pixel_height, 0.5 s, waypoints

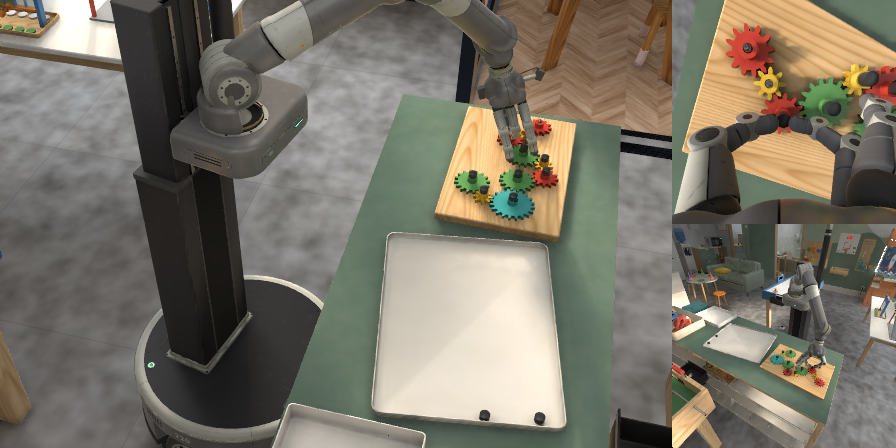R 448 1289 1769, 27 96 -1, 8 -4 -100, 12, tips 0 -19 158, 30 104 171, 0 16 160, -30 104 171. Base. Camera 1350, 0 67 74, 100 0 0

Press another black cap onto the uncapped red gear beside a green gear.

R510132049500500500488t500504498i500499500m500495498r500499501 B500500500
